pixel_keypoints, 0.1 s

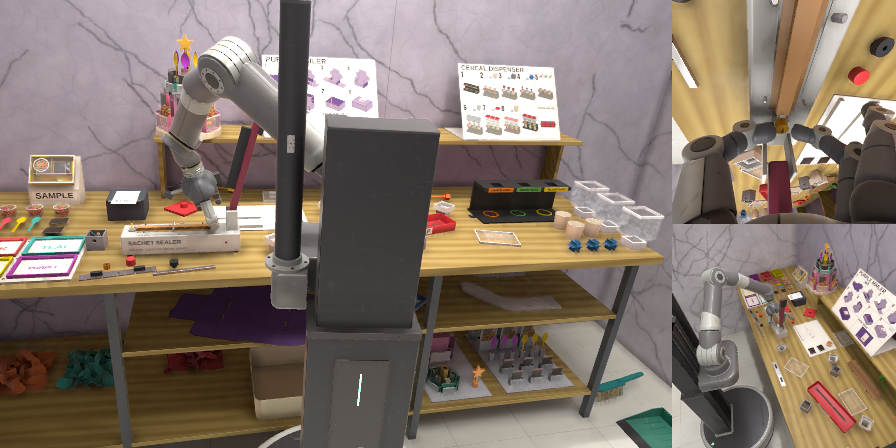R -368 -8 1591, 18 79 59, -33 -52 79, 18, tips 0 -22 158, 30 107 170, 0 19 161, -30 106 170. Base. Camera 739, 7 -91 -40

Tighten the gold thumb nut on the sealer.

R369449493381497504375492495t500501500i500514490m500500499r500514490 B500500500
